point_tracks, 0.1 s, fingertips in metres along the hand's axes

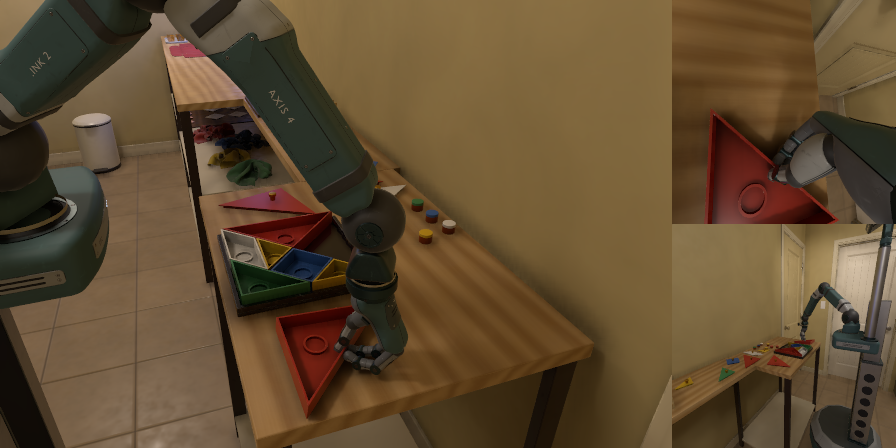R 23 187 729, -54 58 61, 73 68 -1, 0, tips 13 30 126, 20 44 119, 5 45 116. Base. Camera 532, -1 -88 -48
0: (401.5, 312.4, 0.656)
1: (345.5, 346.9, 0.729)
2: (355.5, 356.3, 0.729)
3 thumb: (0.013, 0.030, 0.126)
4 index: (0.020, 0.044, 0.119)
5 middle: (0.005, 0.045, 0.116)
base: (0.000, 0.000, 0.000)

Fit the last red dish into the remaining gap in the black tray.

0: (400.9, 312.6, 0.656)
1: (344.8, 346.9, 0.729)
2: (354.8, 356.3, 0.729)
3 thumb: (0.016, 0.048, 0.121)
4 index: (0.020, 0.038, 0.115)
5 middle: (0.005, 0.043, 0.115)
